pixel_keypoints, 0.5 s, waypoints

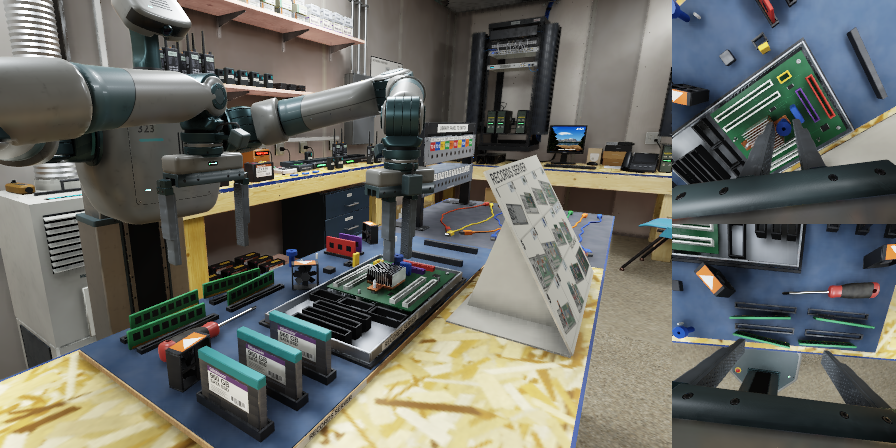R -224 42 713, 0 97 24, -63 19 -75, 128. L 121 57 780, 0 97 24, 88 -12 47, 31. Camera 325, 0 -97 -24

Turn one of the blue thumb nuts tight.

R370434500 L562454500555538516565550485
